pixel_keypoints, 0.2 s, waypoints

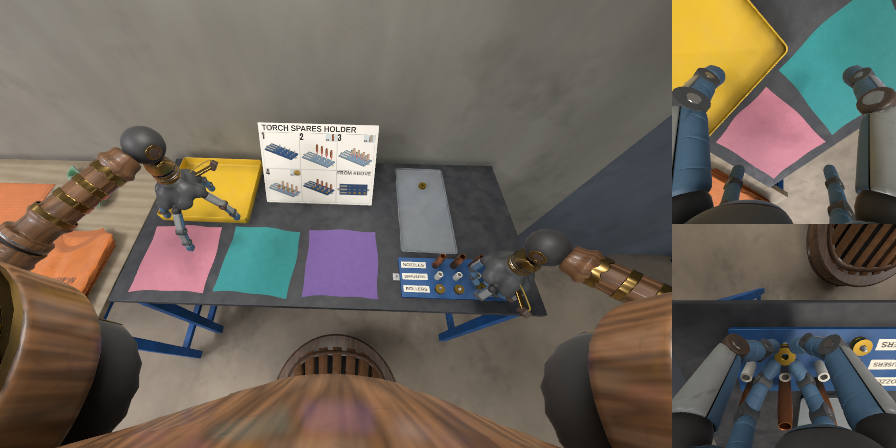R 465 198 809, 0 52 86, -68 -63 38, 24, tips 0 -21 179, 23 0 179, 0 22 179, -20 0 179. L -424 -28 810, 0 52 86, 100 3 -2, 195, tips 0 110 179, 110 0 179, 0 -110 179, -110 0 179. Base. Camera 848, 0 -51 -86

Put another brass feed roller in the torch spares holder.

R667573500650598504642588497t500510495i485501493m501486493r514499493 B500500500
